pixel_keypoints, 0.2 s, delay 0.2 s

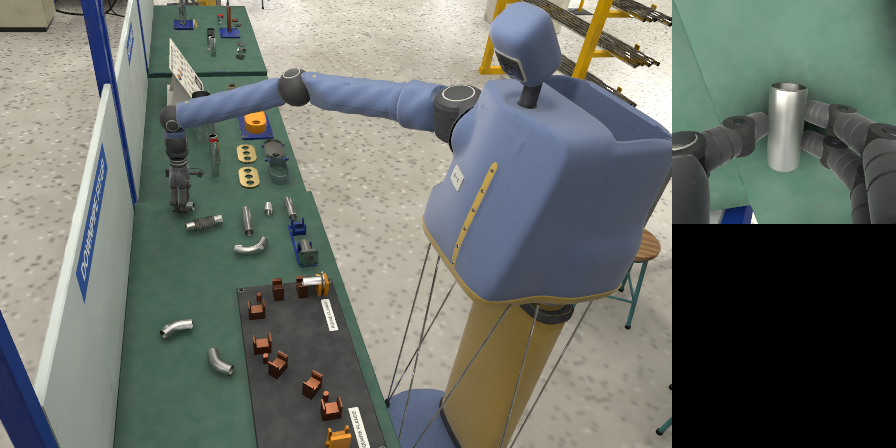R -569 -72 2038, -7 79 60, -3 60 -80, 26, tips 0 -23 175, 15 25 177, -15 25 177. Base. Camera 1240, 8 -79 -60

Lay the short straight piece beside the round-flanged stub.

R345426498348464495346471500t500518494i500484495m500485495 B500500500
